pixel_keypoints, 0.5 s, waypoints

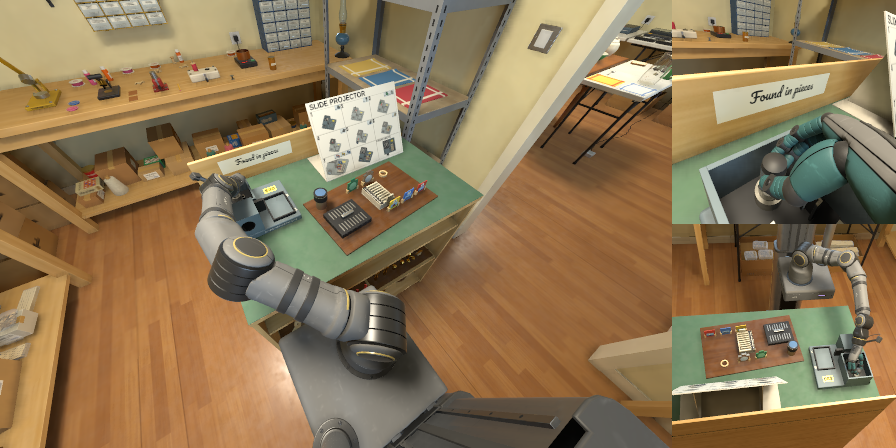R -367 -127 797, -51 26 82, 49 -70 52, 18, tips 16 24 104, 21 55 105, 6 54 105. Base. Camera 641, 0 -62 -79

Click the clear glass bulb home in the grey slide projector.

R401421496394447501399442492t501528489i497485495m499487495 B501500500
